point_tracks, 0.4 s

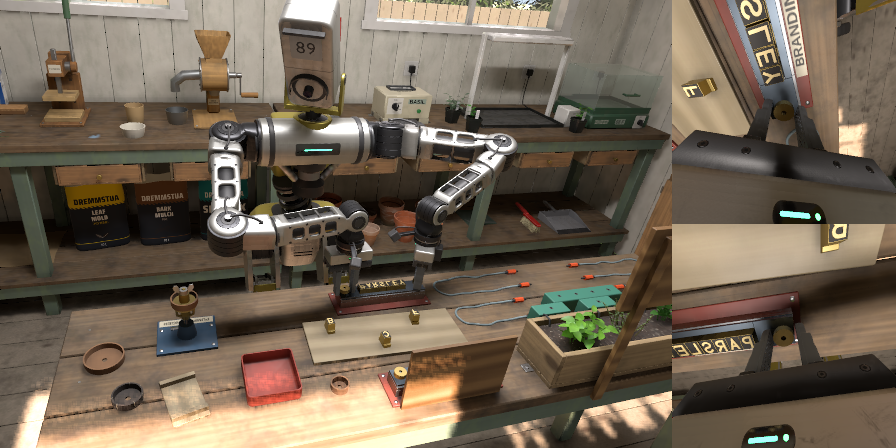R 22 164 1251, -9 87 48, -93 10 -35, 32. L 218 149 1309, -9 87 49, 20 -46 86, 32. Base. Camera 1616, 9 -87 -48
0: (348.2, 247.4, 1.194)
1: (352.9, 286.0, 1.261)
2: (333.9, 289.1, 1.242)
10: (425.0, 240.5, 1.251)
11: (417.5, 273.6, 1.332)
12: (416.4, 284.6, 1.287)
base: (0.000, 0.000, 0.000)

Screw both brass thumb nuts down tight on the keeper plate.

0: (348.3, 247.3, 1.193)
1: (346.6, 281.8, 1.273)
2: (340.3, 293.0, 1.229)
10: (425.2, 240.8, 1.250)
11: (409.7, 274.2, 1.326)
12: (424.4, 284.1, 1.292)
